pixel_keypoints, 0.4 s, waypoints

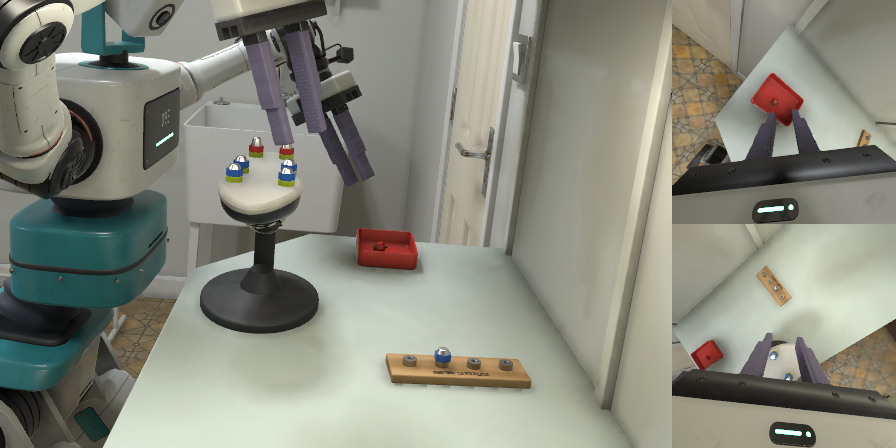R -43 -112 978, 22 94 26, -68 34 -64, 44. L 37 -83 1416, 42 90 12, 65 -21 -73, 30. Base. Camera 450, 8 -96 -28

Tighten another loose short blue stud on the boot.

R409158438468303439442321414 L491329500530420500511431500 B500500500
